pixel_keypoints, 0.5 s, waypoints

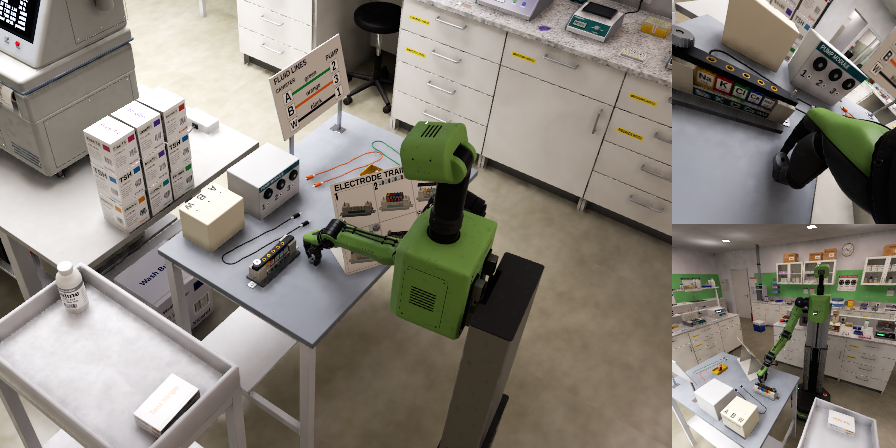R -75 113 2356, -3 73 68, -53 -59 61, 10, tips 15 30 124, 15 65 125, 6 43 72, -10 40 63. Base. Camera 2586, 3 -73 -68

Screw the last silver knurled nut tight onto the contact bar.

R471482478473525481470520479t501510497i501491498m500500493r500501494 B500500500
